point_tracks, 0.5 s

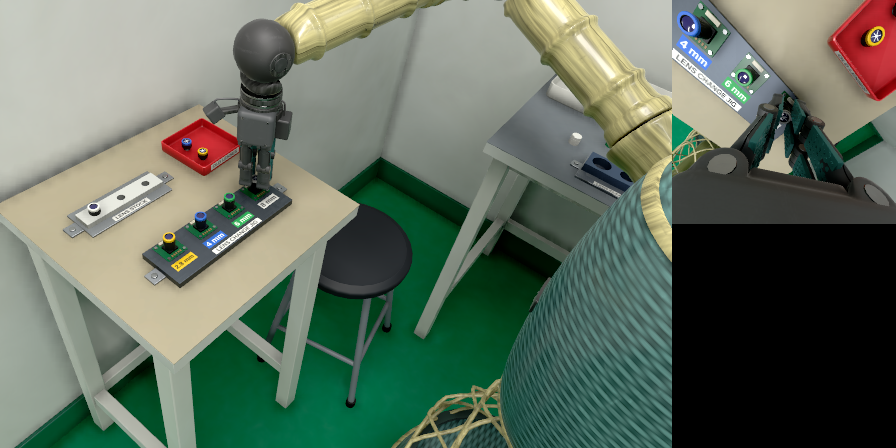R -137 -87 937, -15 69 71, 11 -70 70, 13. Base. Camera 1480, 15 -69 -71
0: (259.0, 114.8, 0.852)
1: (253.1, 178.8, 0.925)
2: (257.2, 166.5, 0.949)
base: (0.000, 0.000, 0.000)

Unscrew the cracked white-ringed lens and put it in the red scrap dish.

0: (259.1, 114.3, 0.851)
1: (261.8, 176.4, 0.932)
2: (249.3, 168.4, 0.941)
